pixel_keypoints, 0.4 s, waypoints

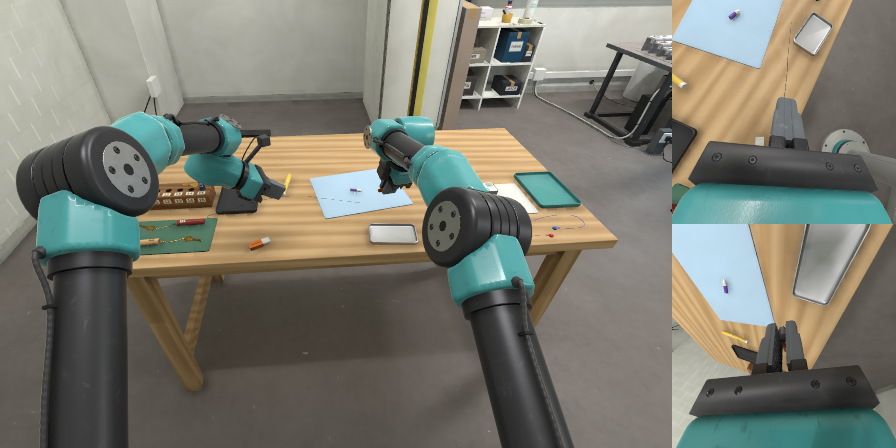R 142 -100 972, -17 52 83, 29 84 -47, 9. L -149 -84 918, 72 27 64, 40 58 -71, 0. Camera 711, 0 -77 -64

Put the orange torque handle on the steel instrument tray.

R559435557551479540553487541 L418442632455467619453461617
